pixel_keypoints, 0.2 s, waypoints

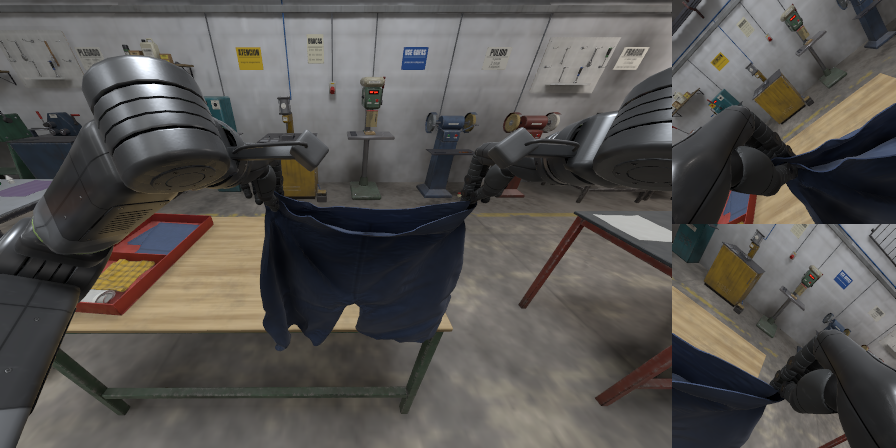R 232 -43 386, -1 57 82, -6 -82 57, 0, tips 10 50 122, 22 47 125, 2 55 128, -13 47 122, -28 49 109. L -105 -40 383, 0 57 82, -4 82 -57, 0, tips 16 -39 125, 22 -51 126, 3 -48 125, -12 -47 122, -27 -49 109. Base. Camera 1497, 0 -84 -54

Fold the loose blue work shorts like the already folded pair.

R679381500638482487632469490t510534478i496478488m503481490r500501500l500501500 L416383500436484487438471490t506456474i496527486m502512493r500499500l500500500 B500500500
